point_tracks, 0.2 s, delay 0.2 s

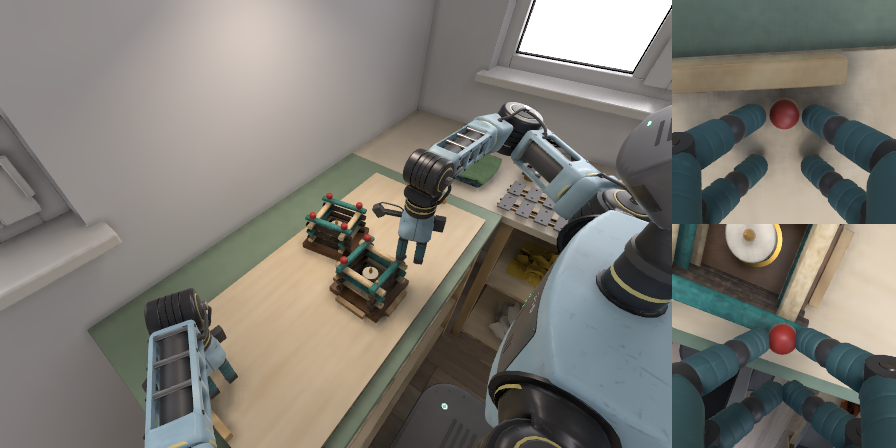R 163 69 723, 0 73 69, 29 -66 70, 13, tips 19 -15 131, 19 14 131, -19 5 128, -19 -7 128. L -237 296 635, 0 73 69, -73 -47 50, 21, tips 18 18 131, 19 -19 131, -19 -19 131, -19 19 131. Base. Camera 681, -1 -73 -69
0: (417.4, 213.9, 0.640)
1: (407.2, 259.7, 0.711)
2: (409.2, 249.0, 0.734)
3: (0.019, -0.015, 0.131)
4: (0.019, 0.014, 0.131)
5: (-0.019, 0.005, 0.128)
6: (-0.019, -0.007, 0.128)
10: (195.3, 345.9, 0.553)
11: (208.0, 367.3, 0.646)
12: (219.3, 382.1, 0.625)
13: (0.018, 0.018, 0.131)
14: (0.019, -0.019, 0.131)
15: (-0.019, -0.019, 0.131)
16: (-0.019, 0.019, 0.131)
base: (0.000, 0.000, 0.000)

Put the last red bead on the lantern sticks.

0: (417.3, 214.0, 0.641)
1: (406.7, 262.0, 0.707)
2: (409.5, 247.0, 0.739)
3: (0.019, -0.022, 0.131)
4: (0.019, 0.021, 0.131)
5: (-0.019, 0.017, 0.130)
6: (-0.019, -0.017, 0.130)
10: (195.2, 345.8, 0.553)
11: (210.8, 371.0, 0.640)
12: (216.3, 378.2, 0.630)
13: (0.018, 0.014, 0.131)
14: (0.019, -0.014, 0.131)
15: (-0.019, -0.013, 0.131)
16: (-0.019, 0.013, 0.131)
